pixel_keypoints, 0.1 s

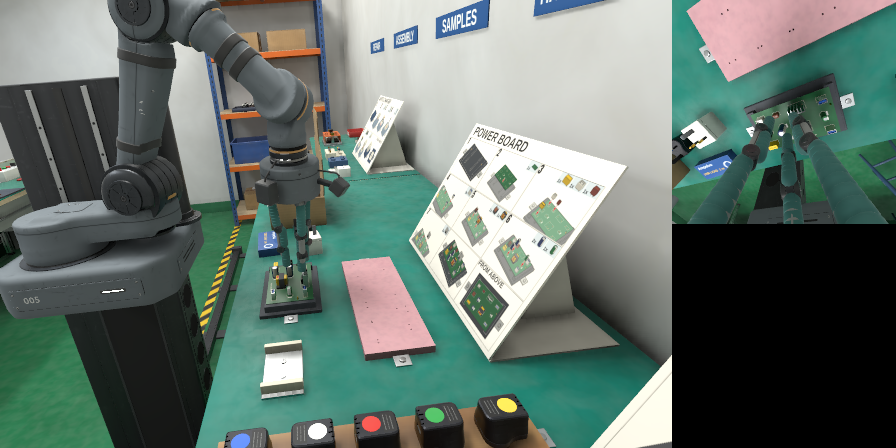R -73 68 760, 3 88 47, 44 41 -80, 29. Base. Camera 396, -7 -93 -36

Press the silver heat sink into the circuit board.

R456466501456539506466561501 B500500500
